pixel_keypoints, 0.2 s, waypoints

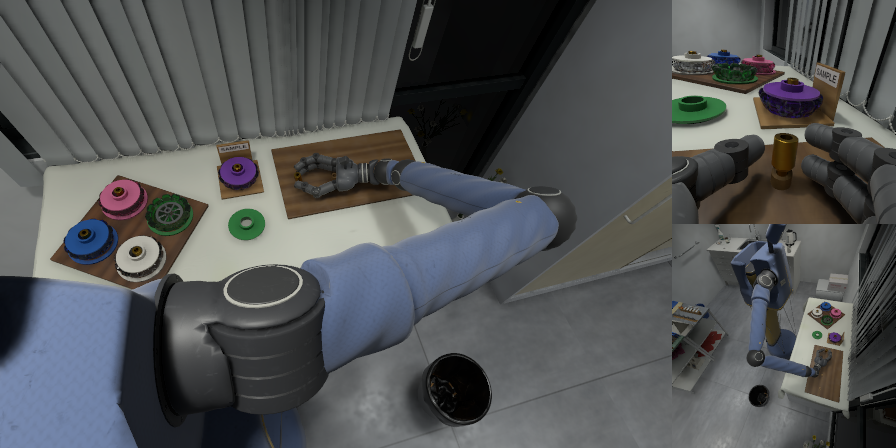R -107 -147 1200, -99 5 11, 1 -88 48, 34, tips 0 -29 177, 15 27 178, -15 27 178. Base. Camera 1908, 7 -51 -86

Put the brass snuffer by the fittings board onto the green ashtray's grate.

R505424498466440496467415500t500501500i500500500m500501500 B500500500
